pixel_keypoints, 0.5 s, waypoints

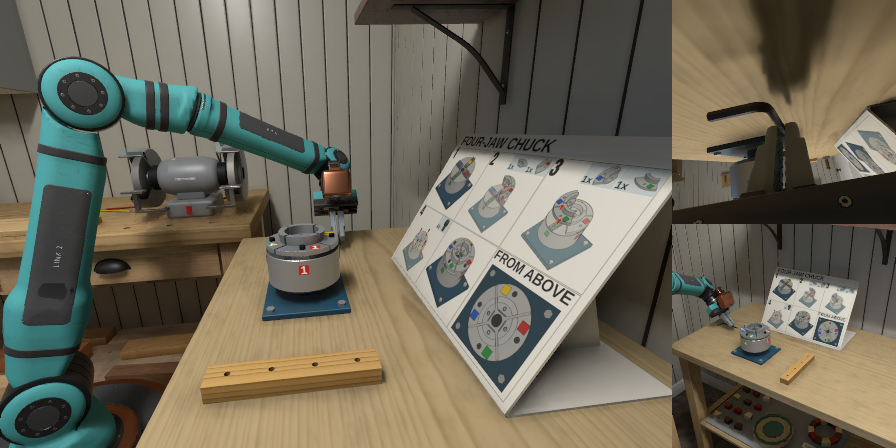R 7 25 798, 9 83 -55, 100 -6 7, 5. Camera 1134, -4 -96 -28

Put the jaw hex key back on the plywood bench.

R498470510499528509506528509
